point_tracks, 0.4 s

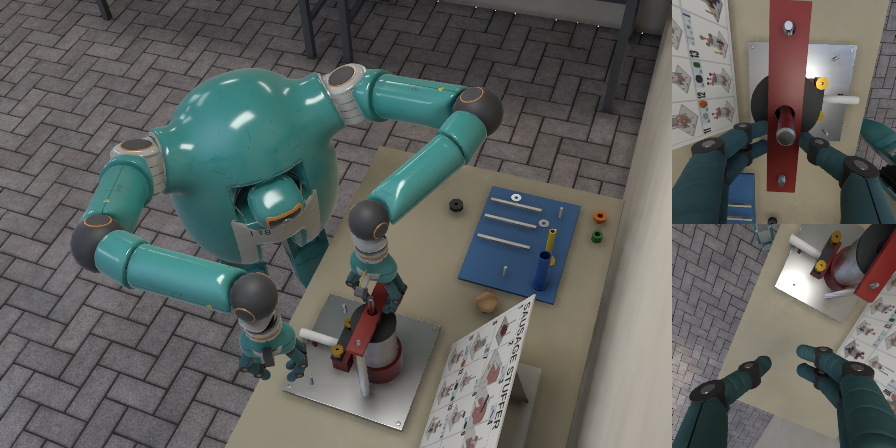R -100 254 1314, 9 62 78, 99 -16 1, 27, tips 0 -22 145, 12 22 147, -12 21 147. L 81 148 1493, 10 66 74, -91 -23 34, 28, tips 0 22 145, 12 -23 146, -12 -23 146. Base. Camera 1463, -10 -63 -77
0: (265.5, 334.9, 1.221)
1: (263.4, 372.4, 1.314)
2: (290.2, 368.0, 1.314)
3: (0.000, -0.022, 0.145)
4: (0.012, 0.022, 0.147)
5: (-0.012, 0.021, 0.147)
10: (372.1, 260.4, 1.404)
11: (364.9, 295.4, 1.501)
12: (387.7, 301.9, 1.485)
13: (0.000, 0.022, 0.145)
14: (0.012, -0.023, 0.146)
15: (-0.012, -0.023, 0.146)
base: (0.000, 0.000, 0.000)

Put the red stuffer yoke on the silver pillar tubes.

0: (265.5, 335.0, 1.221)
1: (263.2, 372.5, 1.314)
2: (290.3, 368.0, 1.315)
3: (0.000, -0.023, 0.145)
4: (0.012, 0.021, 0.147)
5: (-0.012, 0.022, 0.147)
10: (372.0, 262.6, 1.409)
11: (368.3, 298.3, 1.504)
12: (384.1, 302.8, 1.493)
13: (0.000, 0.000, 0.136)
14: (0.012, -0.003, 0.139)
15: (-0.012, -0.005, 0.140)
